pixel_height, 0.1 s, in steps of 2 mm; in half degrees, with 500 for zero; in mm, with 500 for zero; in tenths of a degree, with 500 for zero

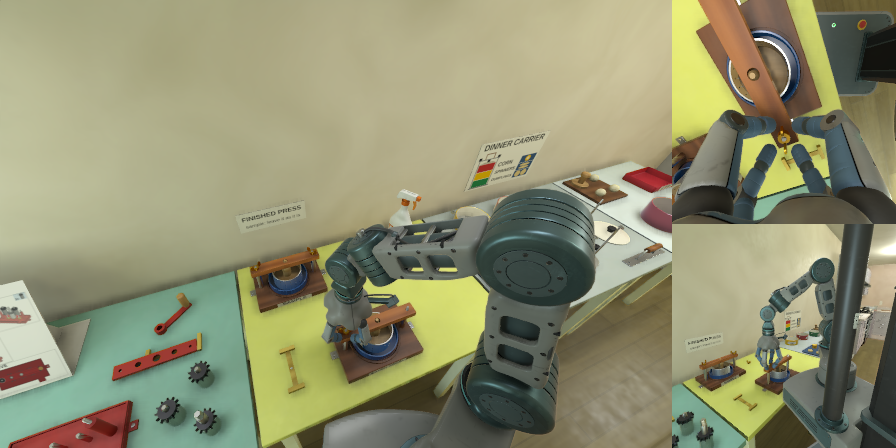R 27 656 326, 0 100 0, -74 0 -67, 37, tips 0 -28 157, 27 0 157, 0 28 157, -28 0 158. Base. Camera 1521, 0 68 74, 100 0 0

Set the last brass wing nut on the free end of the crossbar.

R346323442500500500507t500494500i506500501m500506500r494500500 B500500500
